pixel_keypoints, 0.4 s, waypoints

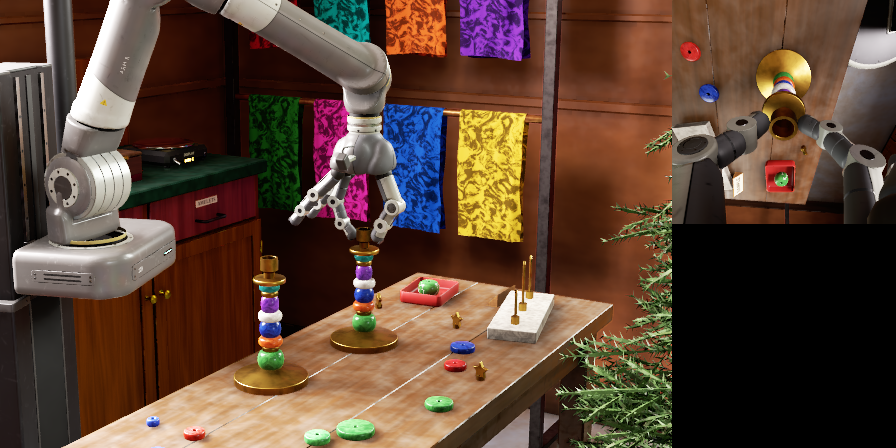R 50 9 1946, 0 97 23, -88 -11 46, 29, tips 0 -27 176, 30 124 157, 0 25 178, -30 124 157. Camera 669, 0 -97 -23

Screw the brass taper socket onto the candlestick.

R527407500534507502520505498t500515495i500493506m500479492r500493506
